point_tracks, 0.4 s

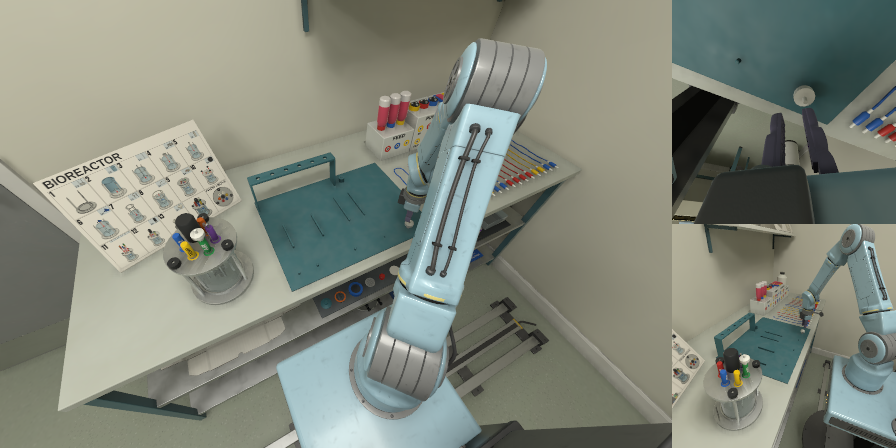R 226 -22 826, 0 63 78, 41 -71 57, 19. Base. Camera 710, 0 -63 -78
0: (416.8, 187.8, 0.732)
1: (406.0, 220.4, 0.814)
2: (409.2, 211.8, 0.837)
base: (0.000, 0.000, 0.000)

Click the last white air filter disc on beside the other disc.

0: (424.1, 188.3, 0.746)
1: (413.0, 220.4, 0.828)
2: (415.8, 211.7, 0.850)
